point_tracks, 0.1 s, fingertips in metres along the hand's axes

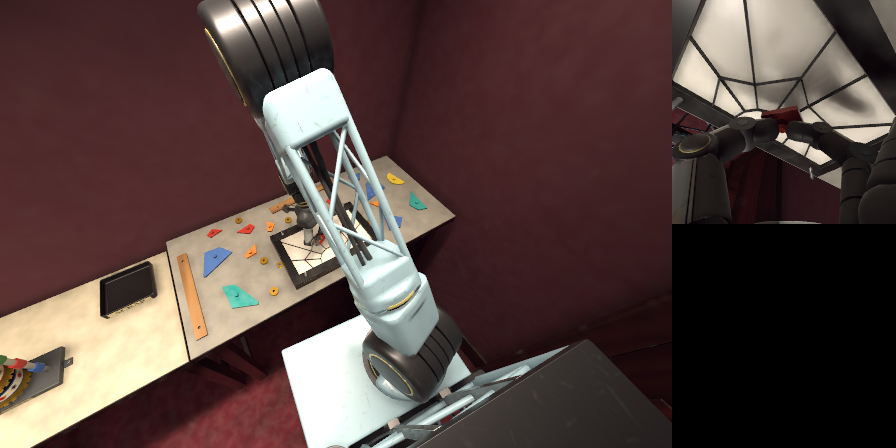R -61 45 949, 21 65 73, 34 -75 57, 6, tips 0 -17 158, 30 125 157, 0 12 159, -30 125 157. Base. Head -24 52. Camera 1705, 0 -62 -79
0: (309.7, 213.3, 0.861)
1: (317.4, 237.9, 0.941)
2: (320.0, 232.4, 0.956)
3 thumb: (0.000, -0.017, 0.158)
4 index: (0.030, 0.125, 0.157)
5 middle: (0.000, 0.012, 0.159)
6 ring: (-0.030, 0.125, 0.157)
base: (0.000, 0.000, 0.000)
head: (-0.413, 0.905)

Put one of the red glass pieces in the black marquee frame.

0: (327.6, 213.6, 0.869)
1: (332.6, 238.4, 0.948)
2: (335.7, 234.7, 0.958)
3 thumb: (0.000, -0.011, 0.155)
4 index: (0.030, 0.127, 0.156)
5 middle: (0.000, 0.003, 0.154)
6 ring: (-0.030, 0.127, 0.156)
